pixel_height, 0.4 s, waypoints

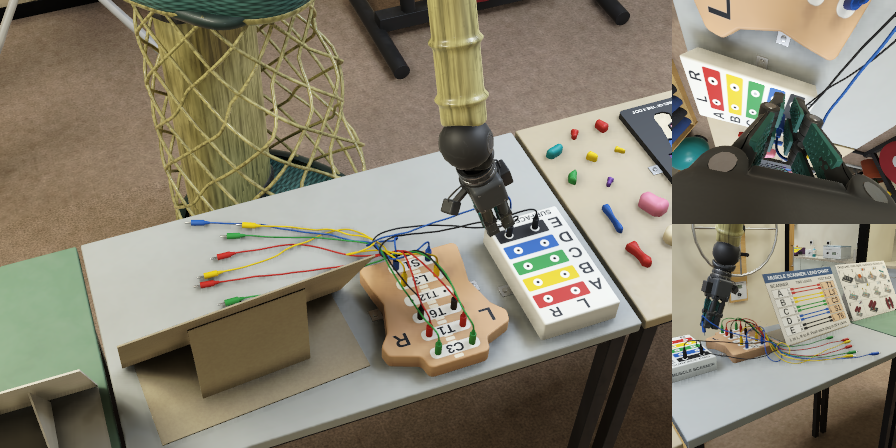R 256 1323 1193, 32 94 12, -34 0 94, 11. Camera 1464, -2 74 67, 100 2 0

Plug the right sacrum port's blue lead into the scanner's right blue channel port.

R509234104499502498489
